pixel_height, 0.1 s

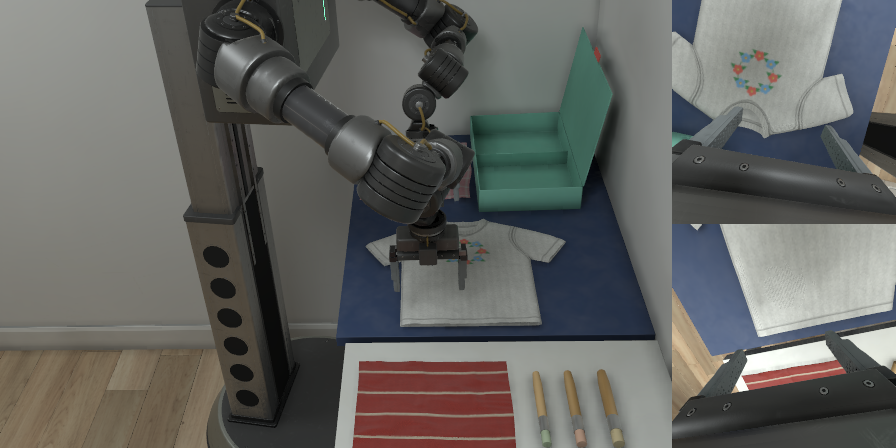R 86 991 1192, 0 100 0, 100 0 -7, 110. L 111 995 1487, 4 94 -34, -100 6 6, 110. Base. Camera 1093, -5 57 82, 100 9 0

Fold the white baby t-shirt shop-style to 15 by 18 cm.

R428282101500500500496 L427197098500500500496 B500500500
